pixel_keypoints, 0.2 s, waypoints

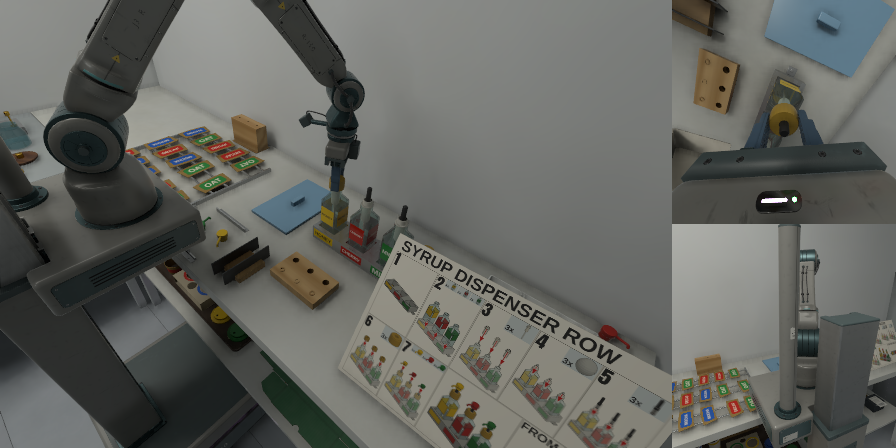R 3 -108 844, -7 76 65, 22 -62 75, 39. Base. Camera 648, 6 -76 -64

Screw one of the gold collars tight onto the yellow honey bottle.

R504373504494443513506432495 B500500500
